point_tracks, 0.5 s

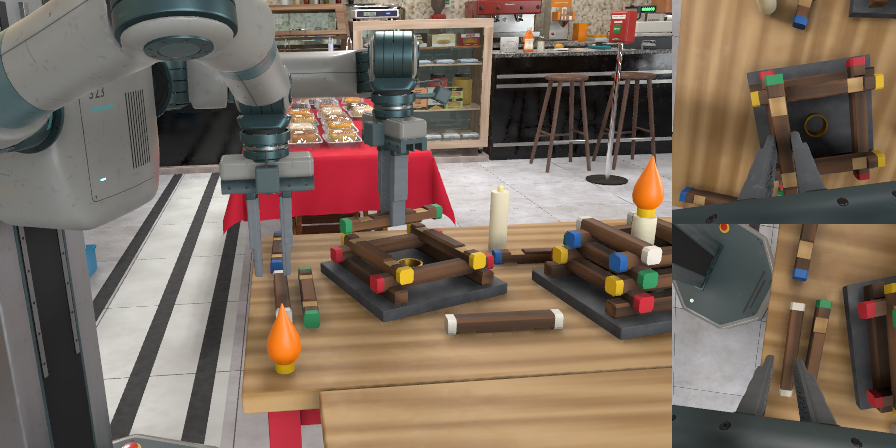R -93 62 968, 2 95 30, 99 -5 9, 29. L 94 -14 1085, 2 95 30, 43 26 -86, 21. Base. Camera 1213, -2 -95 -30
0: (267.3, 186.3, 0.931)
1: (255.1, 265.9, 0.966)
2: (288.5, 264.0, 0.970)
10: (391.9, 143.1, 1.049)
11: (397.7, 217.9, 1.067)
12: (385.3, 211.6, 1.103)
base: (0.000, 0.000, 0.000)

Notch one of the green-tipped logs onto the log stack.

0: (267.3, 186.2, 0.931)
1: (255.1, 265.8, 0.966)
2: (288.5, 263.8, 0.970)
10: (391.2, 154.5, 1.054)
11: (393.8, 227.0, 1.082)
12: (387.7, 223.7, 1.099)
